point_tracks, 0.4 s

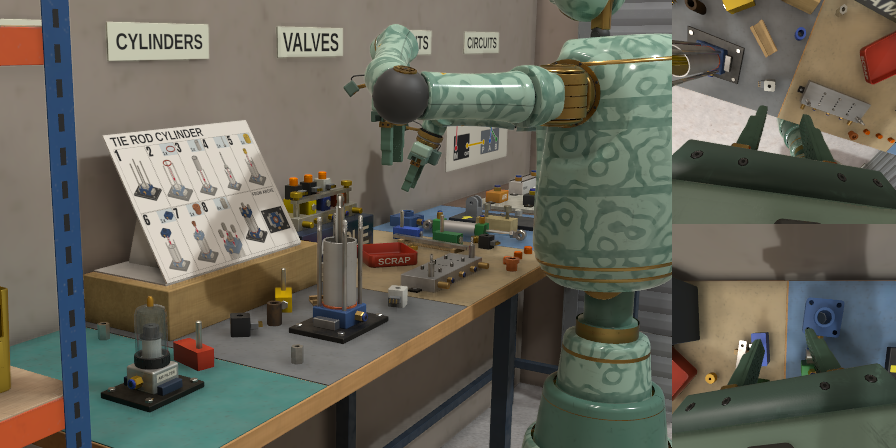R 196 -104 2433, -36 89 29, 32 -18 93, 55. L 110 -130 1781, 0 98 20, 43 -18 88, 44. Base. Camera 506, 0 -98 -20
0: (425.8, 142.8, 2.398)
1: (404.9, 185.8, 2.398)
2: (411.8, 181.9, 2.468)
10: (392.4, 94.6, 1.757)
11: (397.5, 154.6, 1.810)
12: (385.2, 158.4, 1.753)
base: (0.000, 0.000, 0.000)

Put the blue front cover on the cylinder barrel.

0: (427.0, 155.0, 2.456)
1: (404.5, 195.9, 2.472)
2: (418.7, 192.4, 2.533)
